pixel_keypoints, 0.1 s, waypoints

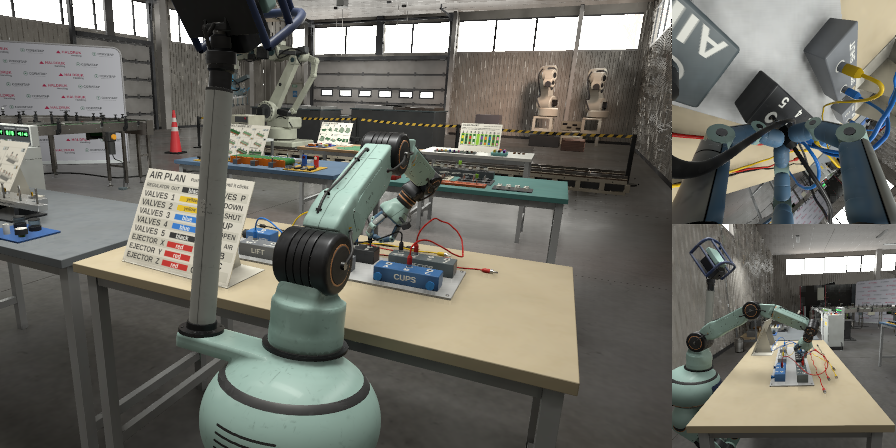R 111 43 1523, -65 72 24, -75 -66 -4, 9, tips 0 -9 130, 13 6 133, -13 4 133. Base. Camera 510, 3 -97 -25

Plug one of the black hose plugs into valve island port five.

R559477499536520499531514499t500500499i490495494m509498494 B499500500
